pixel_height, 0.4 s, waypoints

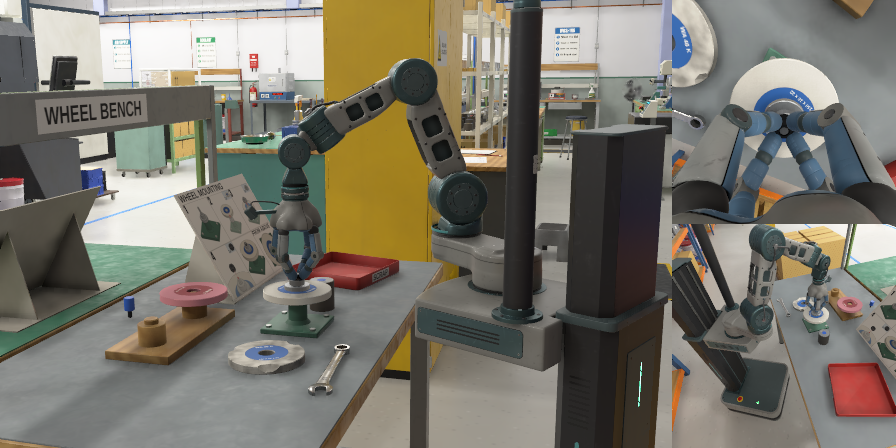R -90 422 1659, 0 100 0, 52 0 85, 14, tips 0 -17 157, 17 0 156, 0 17 157, -17 0 156. Base. Camera 550, 0 19 98, 100 1 0

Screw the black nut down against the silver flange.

R296270129500509500504t500496500i503500500m500503500r496500501 B500500500
